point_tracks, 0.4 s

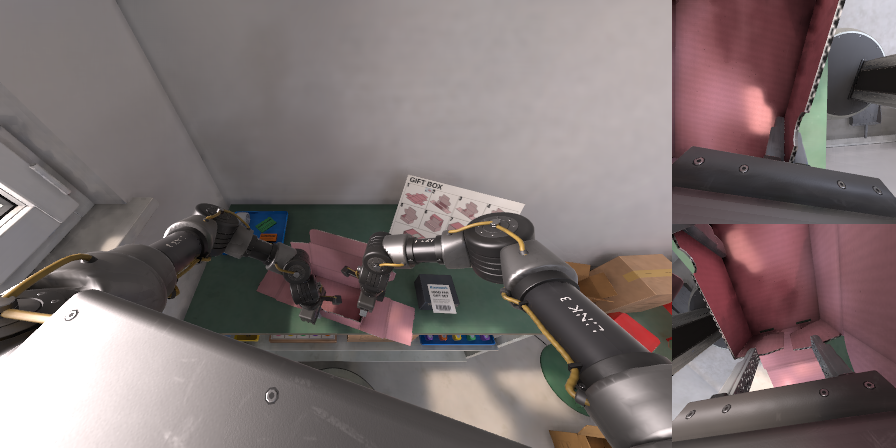R 102 261 753, 0 63 78, 34 -73 59, 72. L -62 323 804, 13 65 75, -30 75 -59, 3. Base. Camera 1624, 0 -63 -78
0: (369.7, 286.1, 0.659)
1: (361.8, 314.0, 0.726)
2: (368.9, 288.2, 0.780)
10: (310.6, 299.9, 0.714)
11: (316.7, 316.1, 0.797)
12: (318.9, 309.8, 0.810)
base: (0.000, 0.000, 0.000)

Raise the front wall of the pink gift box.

0: (369.4, 287.8, 0.665)
1: (361.5, 315.6, 0.730)
2: (368.7, 289.4, 0.786)
10: (309.1, 295.4, 0.690)
11: (314.6, 315.6, 0.767)
12: (318.7, 303.9, 0.792)
